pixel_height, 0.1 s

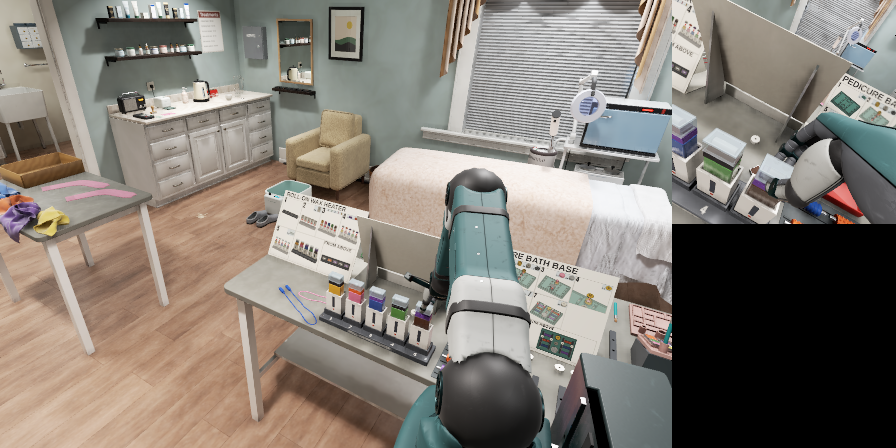R 277 769 942, -25 95 16, 55 0 84, 20, tips 14 29 124, 21 63 125, 4 65 125. Base. Camera 958, 1 46 89, 100 -1 0

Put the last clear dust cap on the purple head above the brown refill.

R424307183500500500486t502517495i499488496m500495498 B500500500
